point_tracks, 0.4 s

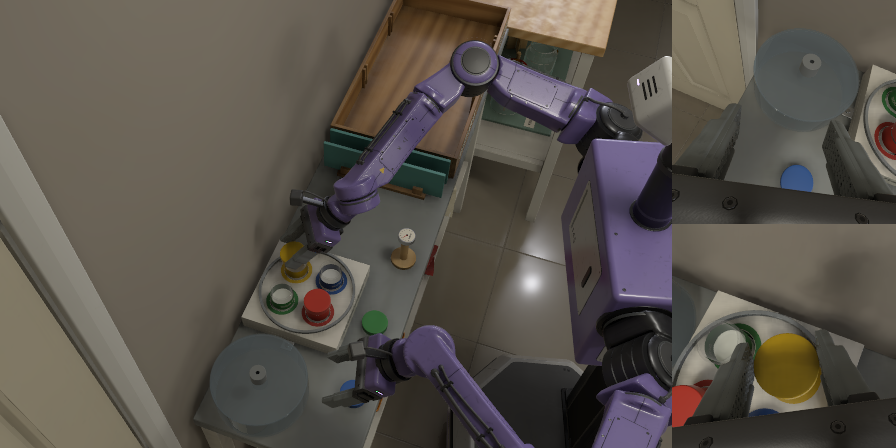R -93 55 1526, -64 55 54, -20 -80 57, 54. L -2 270 1288, -72 34 61, 10 -81 57, 73. Camera 1395, -1 -58 -82
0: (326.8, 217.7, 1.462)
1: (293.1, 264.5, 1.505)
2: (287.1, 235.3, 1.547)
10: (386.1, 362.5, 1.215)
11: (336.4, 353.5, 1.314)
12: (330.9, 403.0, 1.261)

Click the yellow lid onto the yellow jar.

0: (326.7, 218.7, 1.465)
1: (292.6, 263.3, 1.511)
2: (287.4, 238.0, 1.548)
10: (386.3, 362.3, 1.215)
11: (336.6, 353.4, 1.314)
12: (331.0, 402.9, 1.261)
